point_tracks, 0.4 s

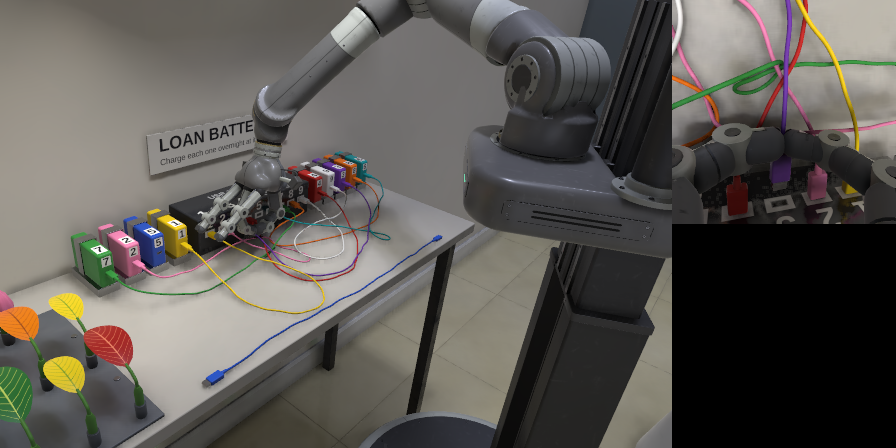R -183 21 1151, -19 96 21, -60 6 -80, 0, tips 0 -11 158, 30 126 156, 0 8 160, -30 126 155. Base. Camera 608, 8 -89 -46
0: (261.8, 180.1, 1.126)
1: (256.7, 232.1, 1.159)
2: (250.3, 232.7, 1.143)
3: (0.000, -0.011, 0.158)
4: (0.030, 0.126, 0.156)
5: (0.000, 0.008, 0.160)
6: (-0.030, 0.126, 0.155)
base: (0.000, 0.000, 0.000)

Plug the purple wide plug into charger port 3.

0: (255.1, 177.5, 1.128)
1: (254.9, 230.0, 1.161)
2: (248.3, 231.0, 1.145)
3: (0.000, -0.003, 0.152)
5: (0.000, -0.006, 0.151)
6: (-0.030, 0.126, 0.156)
